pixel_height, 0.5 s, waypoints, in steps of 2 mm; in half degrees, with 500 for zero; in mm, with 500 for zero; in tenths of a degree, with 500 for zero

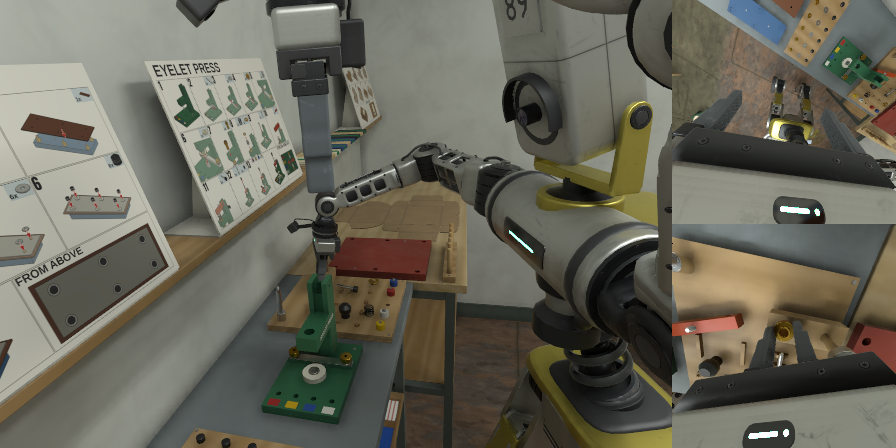R -86 544 1048, -17 98 -3, -14 1 99, 25. L -21 81 383, 0 100 0, -4 0 100, 110. Base. Camera 1429, -3 35 94, 100 8 0

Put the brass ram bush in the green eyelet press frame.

R316267463501520500475 B500500500
